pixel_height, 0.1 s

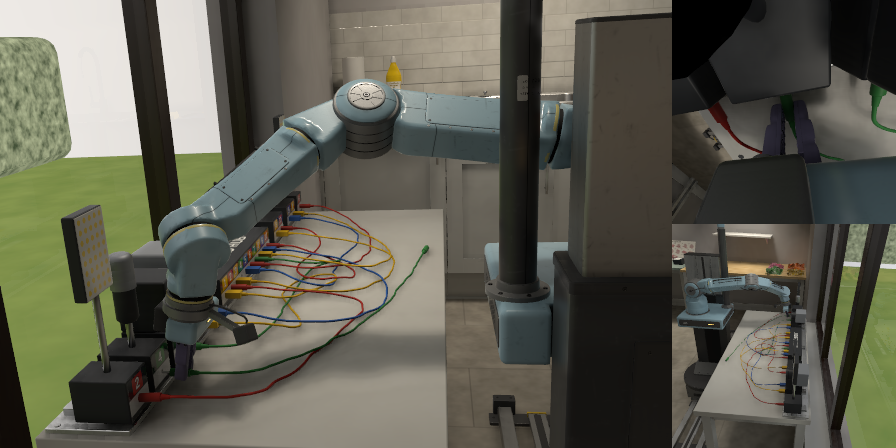R -243 433 859, -20 98 3, 15 0 99, 10. Base. Camera 469, -2 26 97, 100 6 0

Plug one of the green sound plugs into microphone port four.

R177368037500500500490 B500500500
